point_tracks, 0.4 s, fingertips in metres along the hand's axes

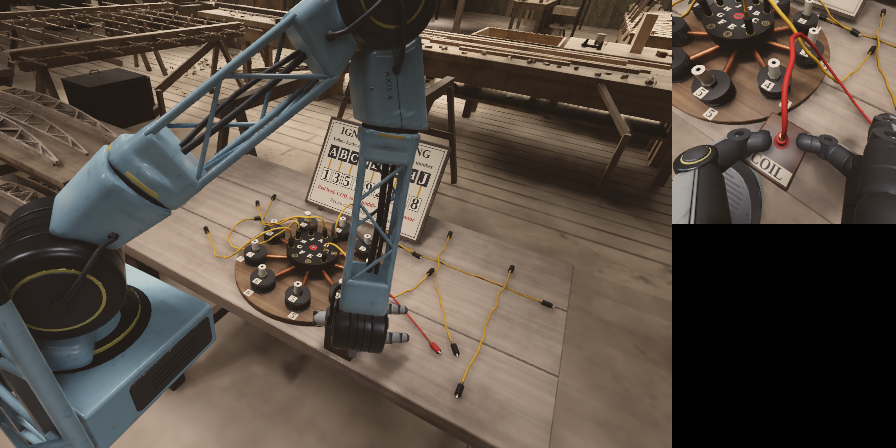R 33 220 903, -2 21 98, 100 7 0, 29, tips 0 -27 158, 30 118 163, 0 25 160, -30 123 159. Base. Camera 1621, 6 -82 -56
0: (352.3, 320.6, 0.786)
1: (338.7, 318.1, 0.903)
2: (359.8, 319.6, 0.903)
3 thumb: (0.000, -0.027, 0.158)
4 index: (0.030, 0.118, 0.163)
5 middle: (0.000, 0.025, 0.160)
6 ring: (-0.030, 0.123, 0.159)
base: (0.000, 0.000, 0.000)

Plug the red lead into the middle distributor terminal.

0: (352.4, 298.2, 0.806)
1: (337.9, 318.7, 0.904)
2: (359.0, 320.1, 0.905)
4 index: (0.030, 0.121, 0.160)
5 middle: (0.000, 0.025, 0.159)
6 ring: (-0.030, 0.125, 0.156)
